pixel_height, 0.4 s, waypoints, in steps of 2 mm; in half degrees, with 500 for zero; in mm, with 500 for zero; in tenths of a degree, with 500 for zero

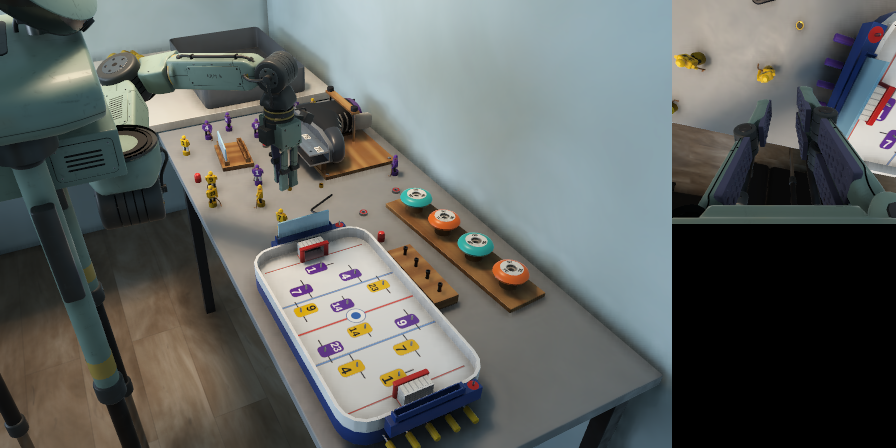R -117 684 1126, 0 100 0, 65 0 -76, 24. Base. Camera 1608, 0 59 81, 100 0 0

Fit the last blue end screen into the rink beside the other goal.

R257158450500449500500 B500500500
